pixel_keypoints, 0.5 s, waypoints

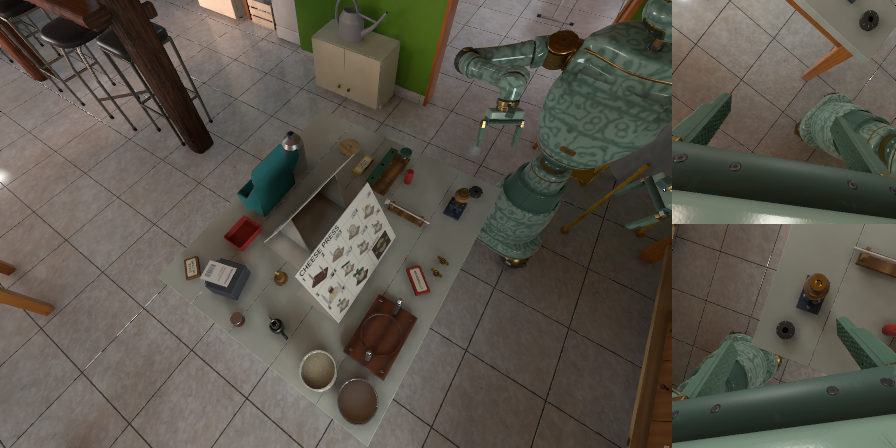R 579 -291 1126, 3 81 58, -100 -1 7, 110. L 897 -48 966, -39 40 83, 14 -86 48, 110. Base. Camera 1156, -4 -50 -87

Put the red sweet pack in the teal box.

R668328500 L836447500 B519534449
